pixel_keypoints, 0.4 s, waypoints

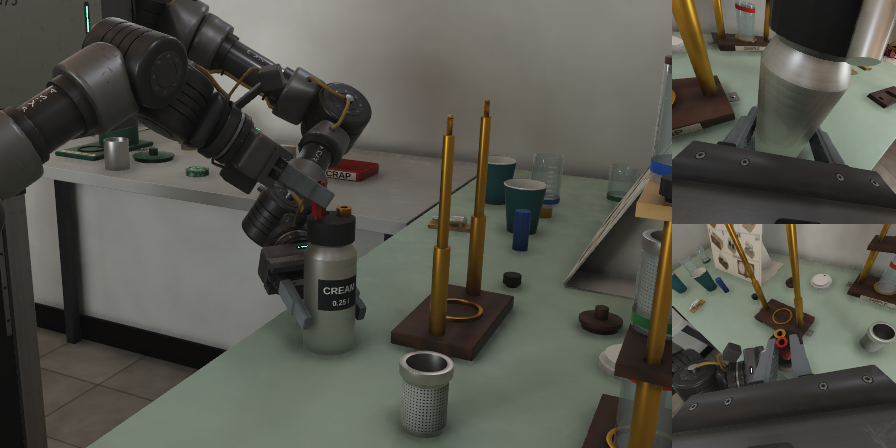R -21 -37 988, 77 48 42, 33 28 -90, 17. L -6 112 1037, 40 58 -71, -90 11 -42, 66. Camera 454, 2 -96 -29

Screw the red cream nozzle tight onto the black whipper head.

R401375500475445507488460493 L460545500468637502521624498
